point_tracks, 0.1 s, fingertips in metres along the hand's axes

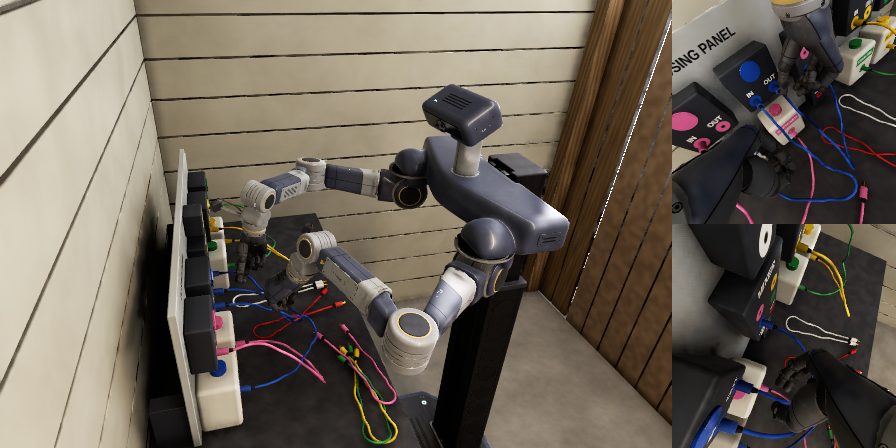R -253 143 1253, -16 98 -11, -11 9 99, 20, tips 15 29 124, 24 64 126, 6 65 125, -10 40 66, -21 39 60. L -124 205 1197, 15 73 67, 99 -13 -8, 0, tips 15 -42 124, 24 -50 125, 6 -51 125, -10 -42 61, -21 -40 55. Base. Camera 1014, 2 -86 -51
0: (247.9, 232.3, 1.266)
1: (238.9, 276.9, 1.233)
2: (240.2, 276.5, 1.272)
3 thumb: (0.015, 0.029, 0.124)
4 index: (0.024, 0.064, 0.126)
5 middle: (0.006, 0.065, 0.125)
6 ring: (-0.010, 0.040, 0.066)
7 little: (-0.021, 0.039, 0.060)
10: (274.8, 272.7, 1.116)
11: (289.8, 303.2, 1.196)
12: (282.1, 304.1, 1.198)
13 thumb: (0.015, -0.042, 0.124)
14 index: (0.024, -0.050, 0.125)
15 middle: (0.006, -0.051, 0.125)
16 ring: (-0.010, -0.042, 0.061)
17 little: (-0.021, -0.040, 0.055)
base: (0.000, 0.000, 0.000)

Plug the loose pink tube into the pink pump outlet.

0: (248.5, 232.0, 1.265)
1: (239.6, 276.7, 1.233)
2: (240.9, 276.3, 1.272)
5 middle: (0.006, 0.064, 0.125)
6 ring: (-0.010, 0.041, 0.066)
10: (276.4, 271.8, 1.118)
11: (291.2, 302.3, 1.198)
12: (283.3, 303.3, 1.199)
13 thumb: (0.015, -0.045, 0.123)
14 index: (0.023, -0.049, 0.124)
15 middle: (0.006, -0.049, 0.124)
16 ring: (-0.011, -0.042, 0.061)
